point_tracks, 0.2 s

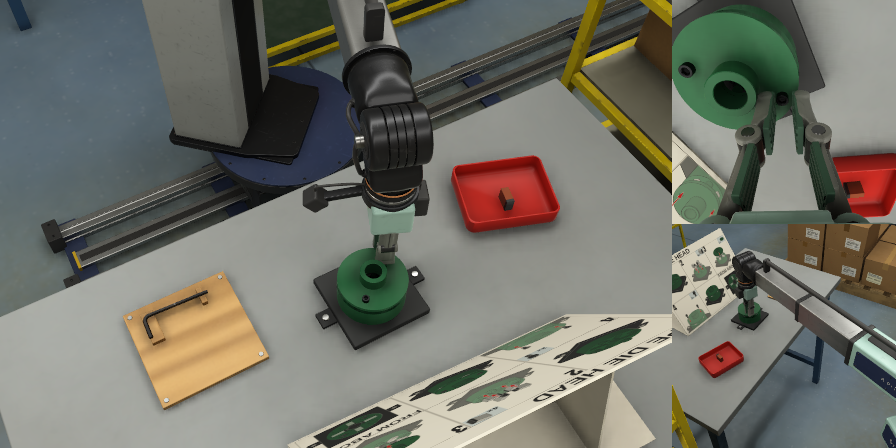R 65 32 1030, -1 56 83, -9 -82 56, 14. Base. Camera 944, 1 -56 -83
0: (388.6, 193.8, 0.931)
1: (384.6, 257.3, 1.021)
2: (381.3, 236.4, 1.040)
base: (0.000, 0.000, 0.000)

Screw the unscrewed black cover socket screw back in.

0: (387.7, 191.9, 0.933)
1: (393.4, 254.7, 1.024)
2: (371.1, 235.1, 1.041)
